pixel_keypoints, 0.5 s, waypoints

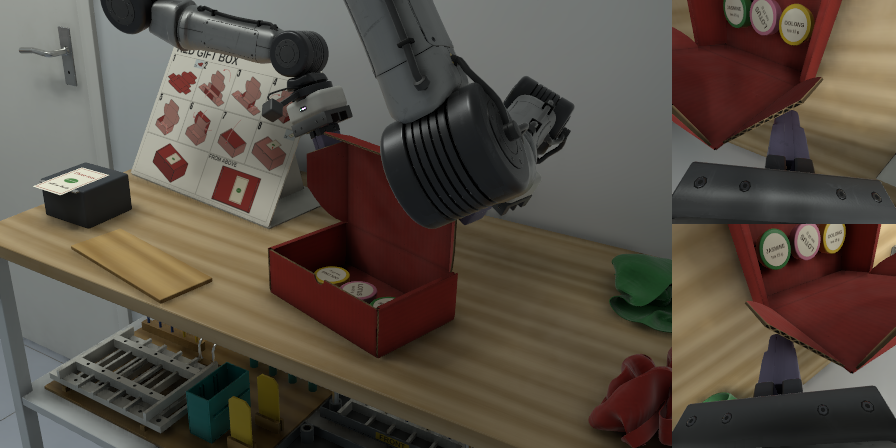R 185 -17 1090, -31 66 68, -59 -70 41, 0. L -4 -106 1288, 31 95 5, -58 15 80, 0. Base. Camera 1472, 0 -91 -42

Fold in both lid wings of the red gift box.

R657379514624483513614465514 L480299485501409486509405486 B500500500
